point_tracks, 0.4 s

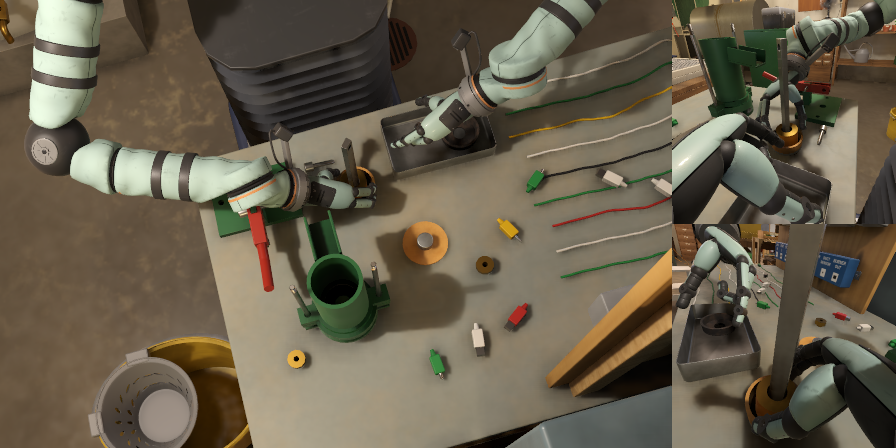R 27 -67 1357, 35 -24 90, 87 45 -22, 50, tips 13 7 104, 20 70 105, 6 69 105. L 113 -158 1332, -51 -6 86, 50 -83 24, 49, tips 13 2 104, 13 -81 105, 5 -37 63. Base. Camera 1303, -9 -31 -94
0: (324.3, 197.1, 1.249)
1: (332.7, 171.5, 1.365)
2: (370.8, 190.7, 1.349)
3: (0.013, 0.007, 0.104)
4: (0.020, 0.070, 0.105)
5: (0.006, 0.069, 0.105)
10: (455.2, 118.6, 1.229)
11: (417.7, 104.6, 1.340)
12: (396.7, 140.0, 1.324)
13: (0.013, 0.002, 0.104)
14: (0.013, -0.081, 0.105)
15: (0.005, -0.037, 0.063)
base: (0.000, 0.000, 0.000)

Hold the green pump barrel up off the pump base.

0: (316.0, 189.4, 1.198)
1: (321.3, 162.2, 1.317)
2: (369.1, 188.4, 1.298)
3: (0.013, -0.003, 0.104)
4: (0.020, 0.081, 0.105)
5: (0.006, 0.082, 0.105)
10: (455.3, 118.8, 1.229)
11: (417.8, 104.7, 1.340)
12: (396.8, 140.1, 1.324)
